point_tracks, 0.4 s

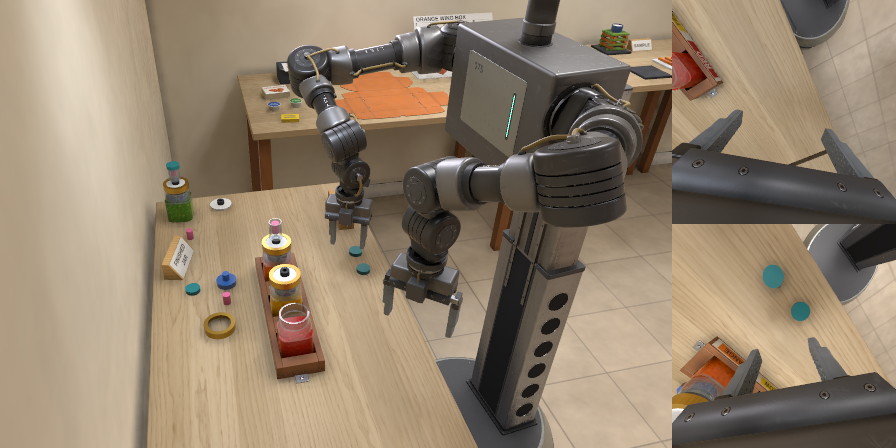R 30 43 1456, -2 83 56, 97 15 -18, 65. L 152 174 1054, -1 82 57, 89 27 -37, 110. Base. Camera 1832, 1 -82 -57
0: (348.4, 199.9, 1.389)
1: (330.6, 237.4, 1.464)
2: (363.2, 242.6, 1.448)
10: (424.3, 266.5, 0.986)
11: (451.5, 329.4, 1.030)
12: (385.2, 305.7, 1.079)
base: (0.000, 0.000, 0.000)

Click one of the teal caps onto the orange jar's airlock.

0: (356.1, 195.7, 1.477)
1: (339.3, 231.6, 1.551)
2: (370.3, 235.8, 1.537)
10: (424.1, 266.5, 0.987)
11: (451.3, 329.4, 1.030)
12: (385.0, 305.7, 1.079)
